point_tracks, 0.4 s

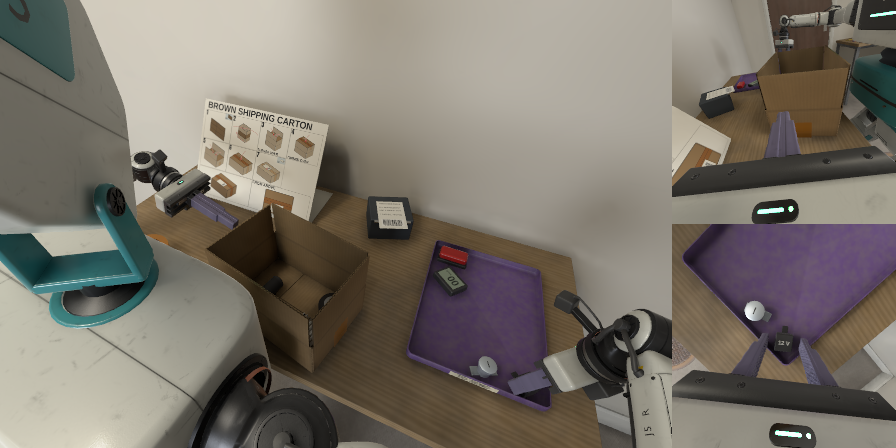R 367 295 589, -8 59 80, 96 -17 22, 58. L -249 -4 750, 85 53 -9, -44 59 -68, 0. Base. Camera 642, 3 -74 -67
0: (575.4, 365.9, 0.492)
1: (513.4, 386.1, 0.580)
2: (547.6, 374.5, 0.597)
10: (190.5, 195.4, 0.761)
11: (228.2, 224.0, 0.744)
12: (233.7, 219.0, 0.757)
base: (0.000, 0.000, 0.000)

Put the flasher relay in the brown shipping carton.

0: (575.5, 365.9, 0.492)
1: (522.4, 383.0, 0.584)
2: (539.1, 377.4, 0.593)
10: (190.5, 195.4, 0.761)
11: (228.1, 224.0, 0.744)
12: (233.7, 219.0, 0.757)
